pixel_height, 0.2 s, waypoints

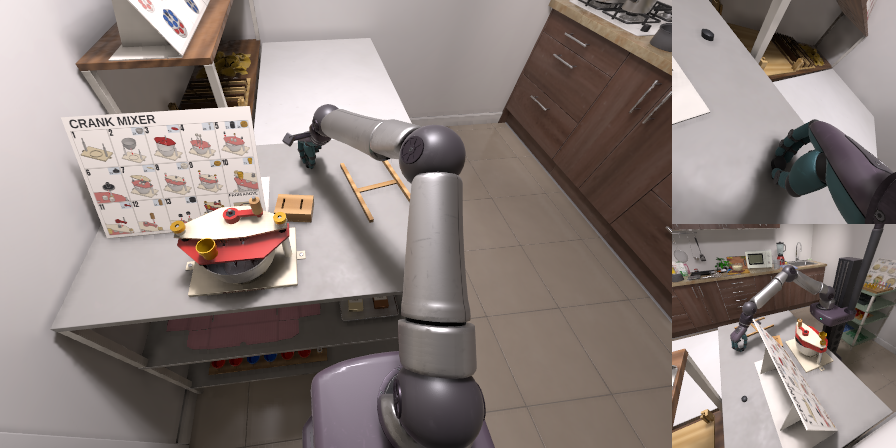R -86 618 743, 0 100 0, -48 0 88, 16, tips 16 32 124, 24 64 125, 6 63 125, -10 40 59, -21 40 54. Base. Camera 634, 0 78 62, 100 0 0

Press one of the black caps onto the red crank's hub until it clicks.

R307159031500500500485t500507498i499497499m500496499r500500500l500500500 B500500500
